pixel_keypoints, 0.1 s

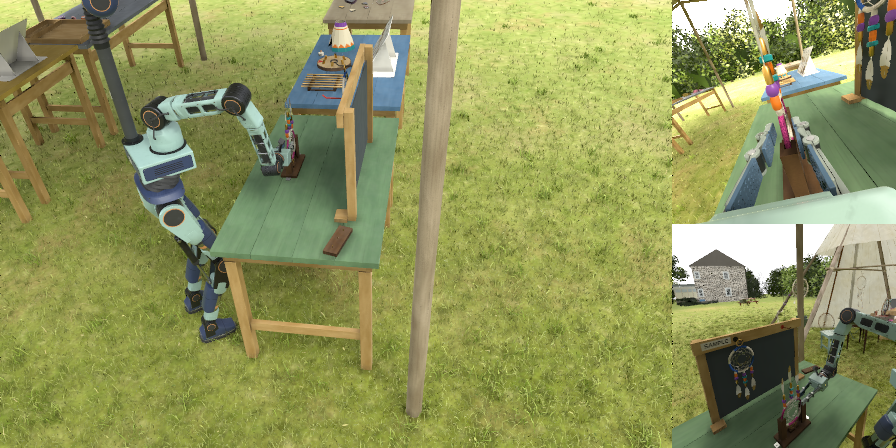R -225 -362 2414, 15 -47 87, 99 6 -14, 30. Base. Camera 1360, -5 -78 -62

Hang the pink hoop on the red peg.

R444395501445381501456382501 B500500500
